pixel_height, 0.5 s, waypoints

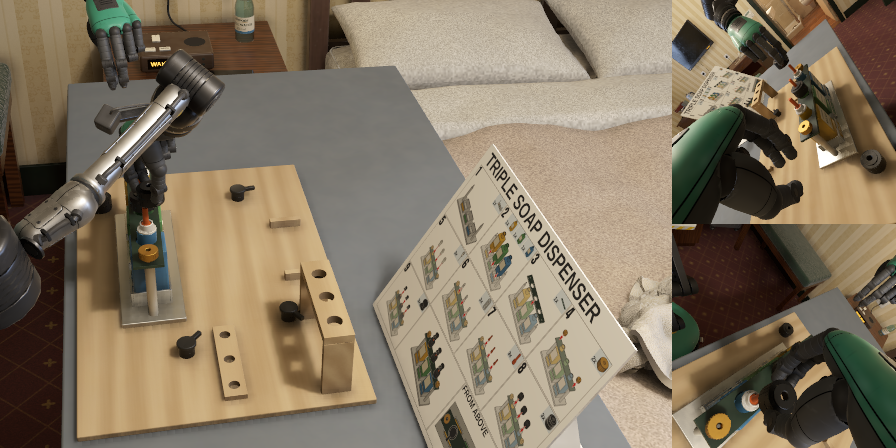R -224 703 1098, 1 100 0, -62 0 78, 27, tips 15 24 124, 24 65 125, 6 67 125, -10 43 56, -22 42 51. L -327 701 1418, 18 96 -23, -37 28 89, 20, tips 15 -29 125, 24 -64 125, 6 -64 126, -10 -40 66, -21 -39 59. Base. Camera 902, 2 56 82, 100 -4 0

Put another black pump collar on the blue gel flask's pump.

R140188197500492501486t500512497i499495499m500493497r500500500l501499501 L114077202500500500499t500500500m500500500r500500500l499500499 B500500500
